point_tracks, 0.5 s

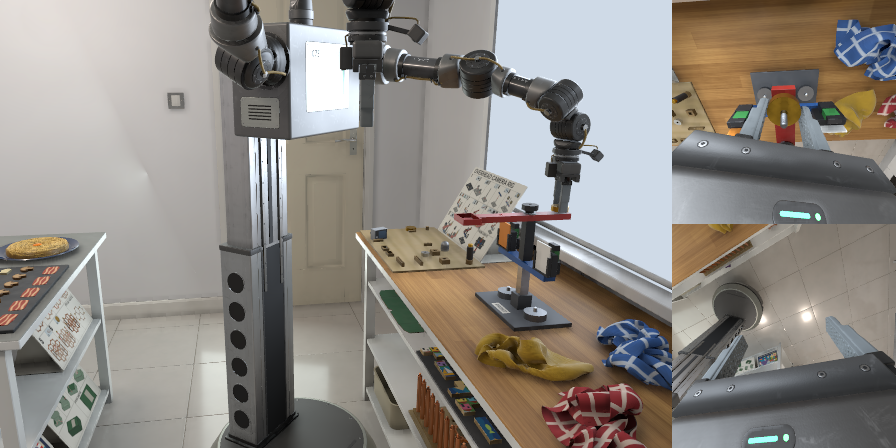R 51 -183 958, -1 97 26, -3 26 -97, 110. L 590 -48 1478, -1 96 26, -10 26 -96, 43. Base. Camera 629, 0 -97 -26
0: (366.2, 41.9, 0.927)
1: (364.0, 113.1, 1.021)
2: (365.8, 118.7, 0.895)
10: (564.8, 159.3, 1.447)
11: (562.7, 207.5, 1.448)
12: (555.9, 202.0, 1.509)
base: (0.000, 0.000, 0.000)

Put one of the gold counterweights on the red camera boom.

0: (365.9, 41.7, 0.927)
1: (363.7, 112.9, 1.021)
2: (365.5, 118.5, 0.895)
10: (564.1, 161.8, 1.449)
11: (561.7, 209.4, 1.454)
12: (556.0, 204.7, 1.506)
